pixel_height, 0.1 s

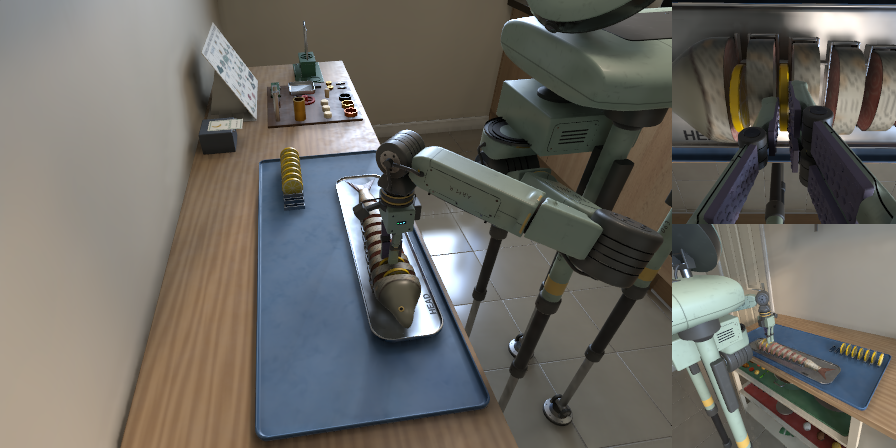R 106 622 660, 0 100 0, -14 0 99, 7. Base. Camera 700, -2 63 78, 100 2 0

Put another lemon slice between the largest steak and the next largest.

R391253078500500500506
